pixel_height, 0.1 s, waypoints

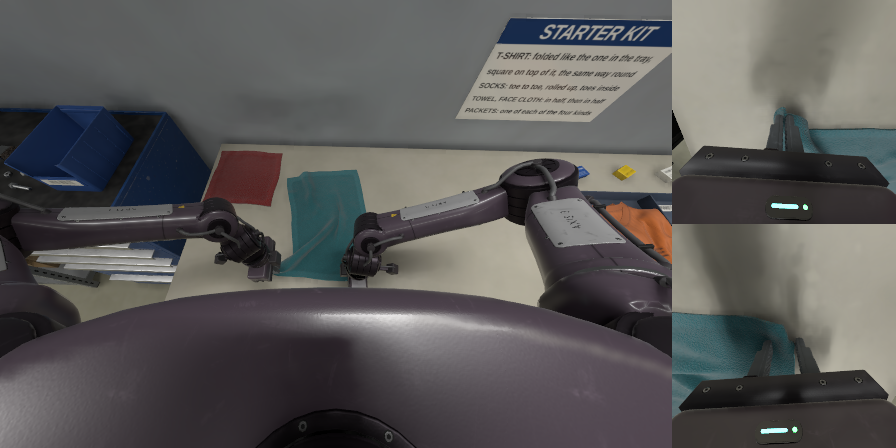R 52 701 171, -5 100 7, 2 7 -100, 33. L -182 664 184, 12 99 0, -3 0 100, 3. Base. Head 0 63. Camera 715, 0 89 45, 100 0 0

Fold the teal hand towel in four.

R351275013500500500492 L274268051500500499498 B500500500 E500500
